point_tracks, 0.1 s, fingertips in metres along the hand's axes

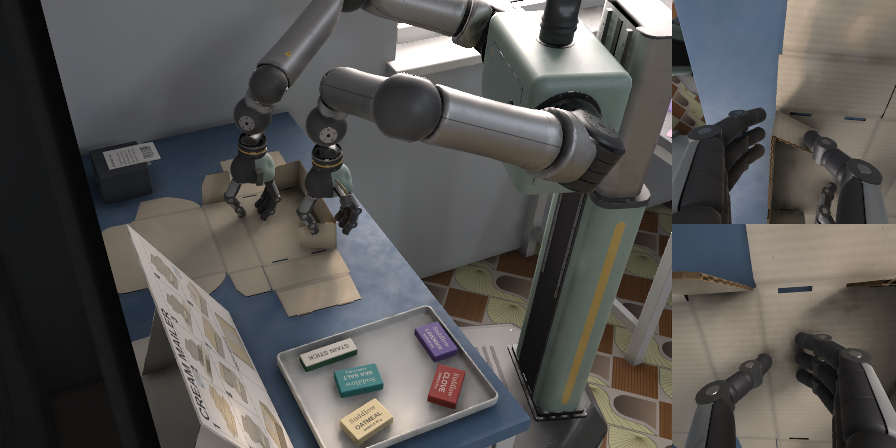R -183 -32 1638, -8 79 61, 93 -16 33, 25, tips 0 -22 145, 23 21 147, 0 20 146, -23 20 146. L -14 0 1530, 1 78 63, -94 23 -26, 42, tips 0 31 145, 23 -28 147, 0 -28 147, -23 -29 147. Base. Camera 1820, 1 -78 -62
0: (251.4, 161.9, 1.564)
1: (240.9, 209.8, 1.630)
2: (260.8, 206.6, 1.645)
3 thumb: (0.000, -0.022, 0.145)
4 index: (0.023, 0.021, 0.147)
5 middle: (0.000, 0.020, 0.146)
6 ring: (-0.023, 0.020, 0.146)
10: (326.8, 174.6, 1.454)
11: (313.6, 226.5, 1.521)
12: (342.2, 219.5, 1.538)
13 thumb: (0.000, 0.031, 0.145)
14 index: (0.023, -0.028, 0.147)
15 middle: (0.000, -0.028, 0.147)
16 ring: (-0.023, -0.029, 0.147)
base: (0.000, 0.000, 0.000)

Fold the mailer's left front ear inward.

0: (252.1, 166.4, 1.573)
1: (240.1, 214.1, 1.637)
2: (262.2, 210.6, 1.654)
3 thumb: (0.000, -0.023, 0.145)
4 index: (0.023, 0.023, 0.149)
5 middle: (0.000, 0.024, 0.148)
6 ring: (-0.023, 0.025, 0.148)
10: (326.7, 168.5, 1.472)
11: (316.2, 219.3, 1.541)
12: (339.2, 213.8, 1.554)
13 thumb: (0.000, 0.026, 0.145)
14 index: (0.023, -0.021, 0.147)
15 middle: (0.000, -0.020, 0.147)
16 ring: (-0.023, -0.020, 0.147)
